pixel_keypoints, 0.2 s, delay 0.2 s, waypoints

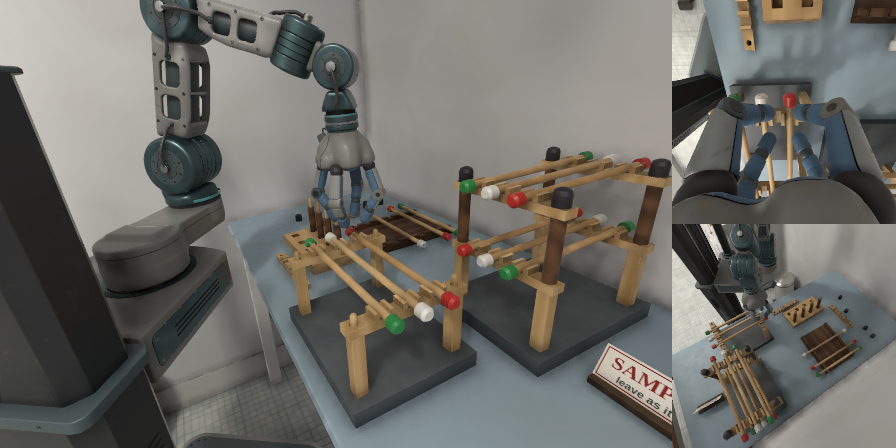R 26 -20 662, 10 93 36, 93 5 -37, 39, tips 0 -29 157, 29 0 158, 0 29 158, -29 0 158. Base. Camera 431, -10 -92 -37

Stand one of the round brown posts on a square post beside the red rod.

R502391581494475574521476580t500500500i500500500m500500499 B500500501
